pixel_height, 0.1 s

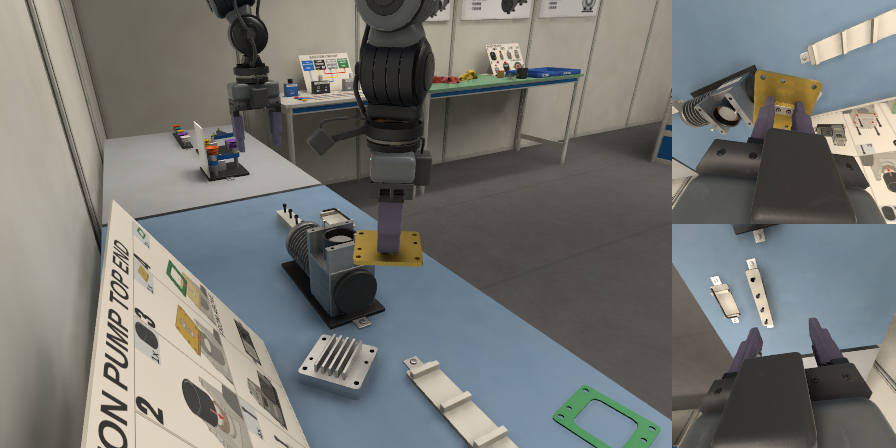R -169 212 886, 0 100 0, -89 0 -45, 68. L 62 251 505, -2 100 4, -11 3 -99, 27. Base. Camera 434, -1 42 91, 100 3 0

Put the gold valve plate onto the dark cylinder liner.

R258142223 L369218193498541500473 B500500500
